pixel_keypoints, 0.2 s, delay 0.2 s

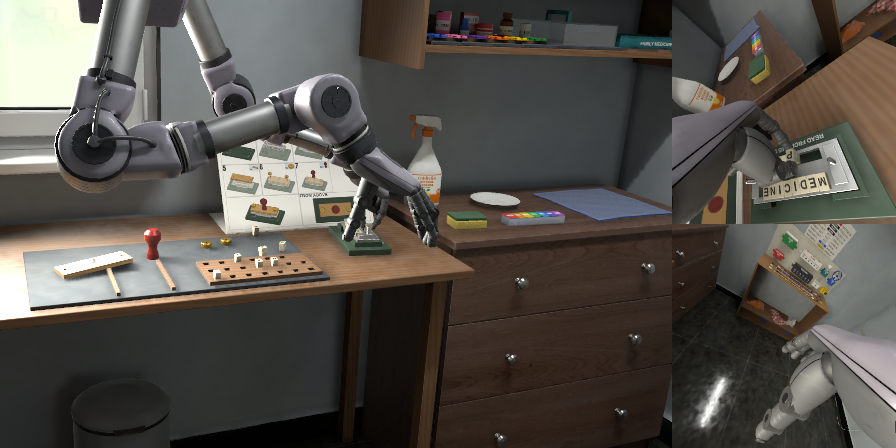R 77 15 1142, -6 96 29, 99 1 16, 96, tips 15 -12 123, 26 105 124, 5 106 125, -16 106 122, -40 102 103. L 83 -3 1948, -20 95 25, -84 -3 -55, 5, tips 16 -32 124, 21 -59 125, 5 -45 63, -12 -43 56, -28 -40 51. Base. Camera 1413, 6 -96 -29

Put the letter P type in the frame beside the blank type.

R557396500t500500500 L532430500526499503531498501t502489497i499510497m500500500r500500500l500500500
